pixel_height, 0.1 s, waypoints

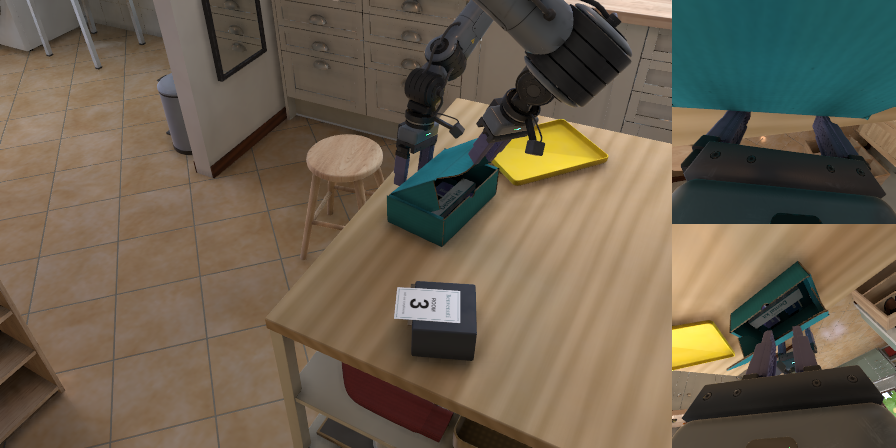R 245 699 1023, -34 89 29, -87 -18 -46, 26. L 122 843 1168, -13 98 -15, -63 -20 -75, 88. Base. Camera 904, -4 64 76, 100 7 0

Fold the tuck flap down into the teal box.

R484168171519500522501 L412173060500500500500 B500500500
